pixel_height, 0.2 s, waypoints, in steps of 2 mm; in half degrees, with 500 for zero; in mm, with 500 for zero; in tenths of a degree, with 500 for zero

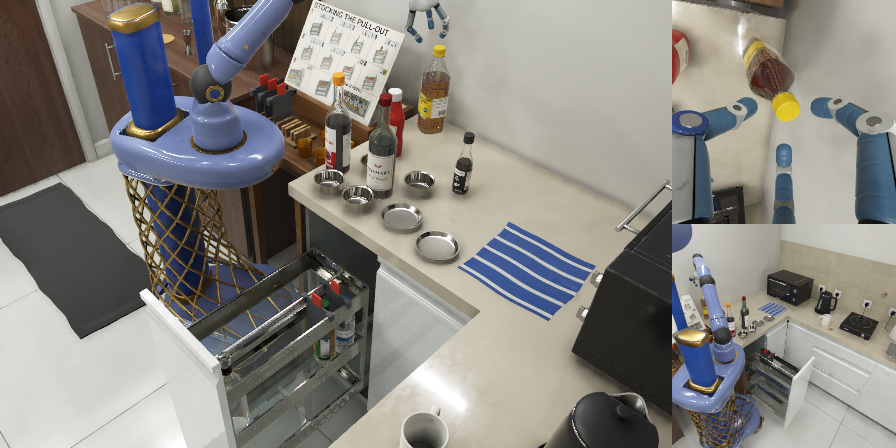R 278 676 1663, 31 94 13, 87 -33 35, 58, tips 0 -37 146, 32 19 146, -32 18 147. Base. Camera 1480, 0 65 76, 100 -1 0

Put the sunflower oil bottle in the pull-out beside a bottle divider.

R430031401500499500499t500500500i500500500m500500500 B500500500
